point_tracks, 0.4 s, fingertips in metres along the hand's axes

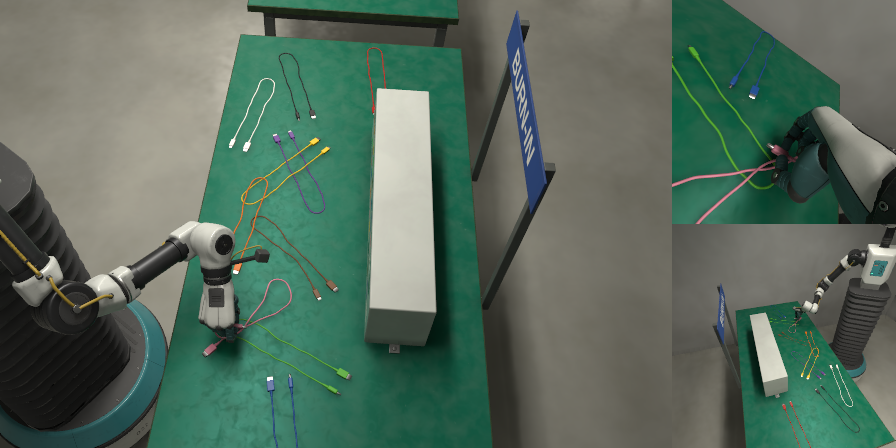R -227 235 1420, 10 58 81, -5 81 -58, 1, tips 19 34 106, 19 54 108, 7 45 62, -10 43 56, -22 41 51. Base. Camera 1344, 3 -57 -82
0: (220.6, 302.3, 1.323)
1: (234.3, 323.9, 1.426)
2: (233.0, 332.4, 1.414)
3 thumb: (0.019, 0.034, 0.106)
4 index: (0.019, 0.054, 0.108)
5 middle: (0.007, 0.045, 0.062)
6 ring: (-0.010, 0.043, 0.056)
7 little: (-0.022, 0.041, 0.051)
base: (0.000, 0.000, 0.000)

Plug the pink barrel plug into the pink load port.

0: (220.1, 302.9, 1.322)
1: (233.8, 324.6, 1.425)
2: (232.5, 332.8, 1.413)
3 thumb: (0.018, 0.037, 0.103)
4 index: (0.021, 0.045, 0.103)
5 middle: (0.007, 0.045, 0.063)
7 little: (-0.021, 0.041, 0.051)
base: (0.010, 0.001, 0.000)
